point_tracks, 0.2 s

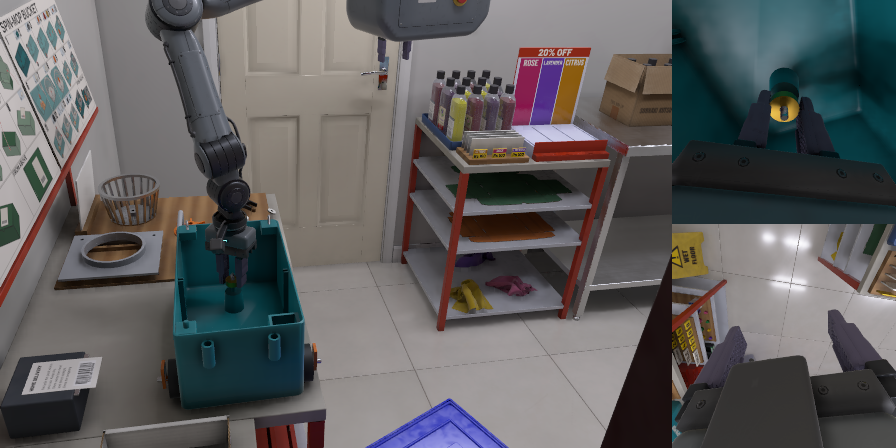R 200 -579 2025, -4 88 48, 86 -22 47, 94. L -222 117 1257, -4 88 48, -95 -18 25, 30. Base. Camera 795, 4 -88 -48
0: (395.7, 19.9, 1.967)
1: (379.2, 57.4, 1.998)
2: (405.9, 54.7, 2.051)
10: (229.3, 228.4, 1.200)
11: (221.2, 274.8, 1.263)
12: (242.4, 279.5, 1.250)
base: (0.000, 0.000, 0.000)

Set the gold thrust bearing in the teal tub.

0: (395.7, 19.9, 1.968)
1: (379.2, 57.4, 1.998)
2: (405.8, 54.7, 2.051)
10: (229.2, 230.5, 1.202)
11: (223.6, 277.2, 1.264)
12: (239.8, 280.8, 1.254)
